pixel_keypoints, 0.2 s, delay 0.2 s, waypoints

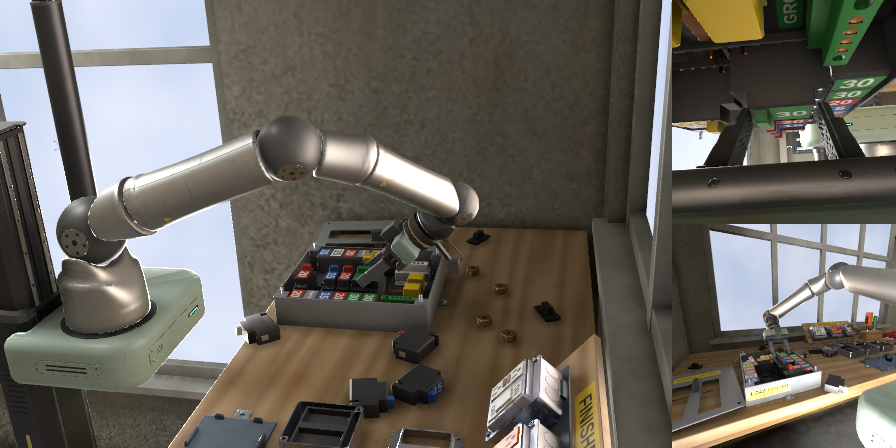R 61 92 1498, -69 57 44, -26 37 -89, 57. Camera 703, -7 -93 -36

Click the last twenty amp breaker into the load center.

R577505497535547498525573494
